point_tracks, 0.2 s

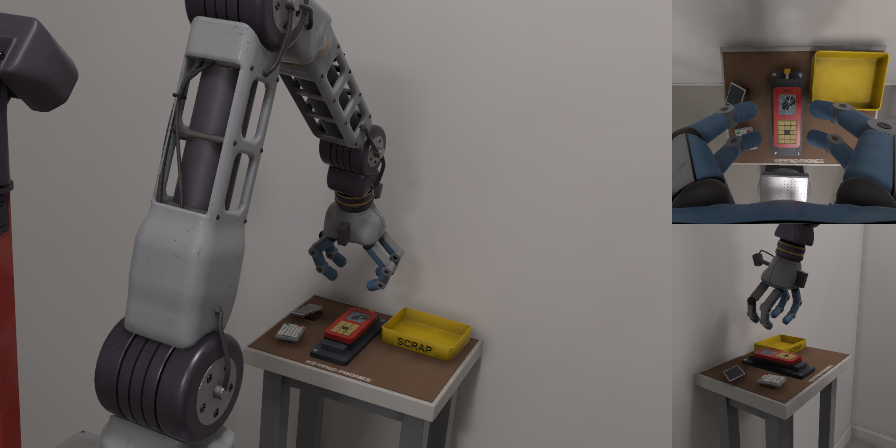R 34 86 1460, 4 80 60, 91 22 -35, 52, tips 18 -34 134, 18 34 133, -18 34 133, -18 -34 133. Camera 678, 8 -94 -34
0: (353.9, 216.4, 1.388)
1: (335.7, 270.4, 1.472)
2: (376.3, 281.0, 1.447)
3: (0.018, -0.034, 0.134)
4: (0.018, 0.034, 0.133)
5: (-0.018, 0.034, 0.133)
6: (-0.018, -0.034, 0.133)

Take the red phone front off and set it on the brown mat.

0: (354.0, 230.8, 1.397)
1: (336.9, 283.7, 1.482)
2: (377.8, 294.5, 1.455)
3: (0.018, -0.035, 0.136)
4: (0.018, 0.033, 0.133)
5: (-0.018, 0.033, 0.133)
6: (-0.018, -0.033, 0.133)
